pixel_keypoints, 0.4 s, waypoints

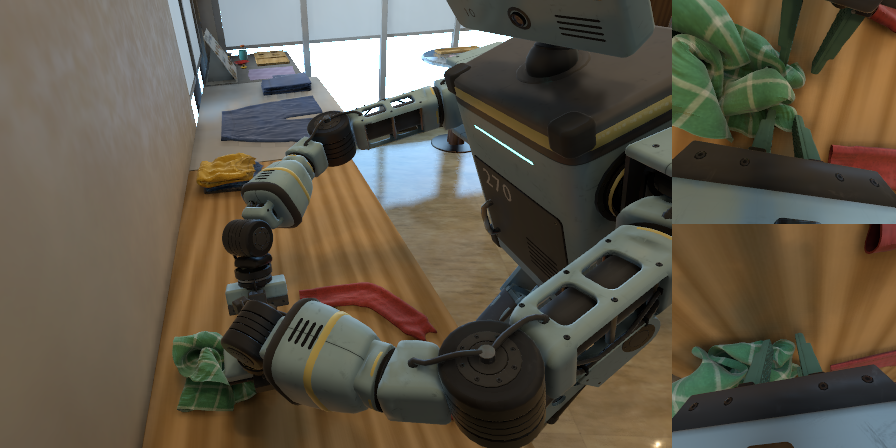R -137 228 809, 12 97 20, 97 -16 17, 32. L -123 272 738, -6 58 81, 97 -15 18, 24. Base. Camera 1445, -4 -84 -55

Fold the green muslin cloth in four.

R419590501 L426695504 B500500500
